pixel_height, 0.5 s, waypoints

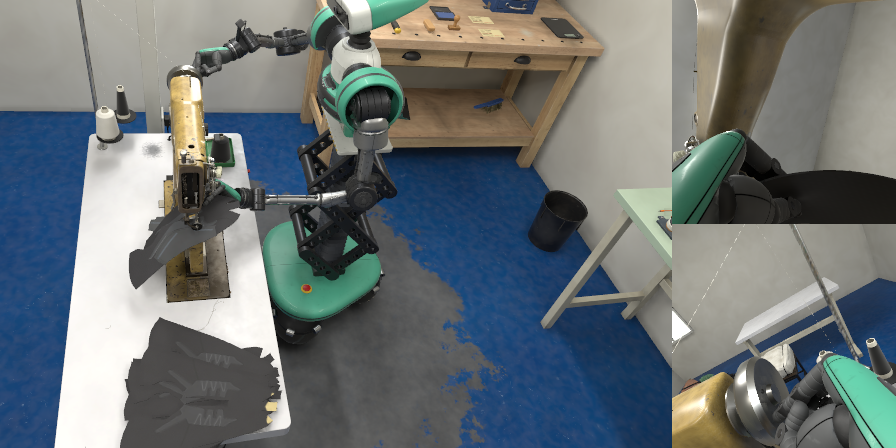R -265 989 1550, -15 38 -91, -99 -1 16, 0, tips 21 44 80, 16 54 126, 6 44 75, -10 40 66, -22 39 59. L -219 1166 1172, -64 10 -76, 38 90 -20, 0, tips 16 -38 126, 23 -51 126, 4 -53 127, -12 -48 122, -28 -49 109. Base. Camera 1367, 12 71 70, 99 -16 0

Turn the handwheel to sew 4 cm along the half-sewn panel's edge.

R201079375500497499500t500500500i501494498m500500500r500500500l500500500 L193204199501500500501t501479493i497511496m500507496r500500500l500500500
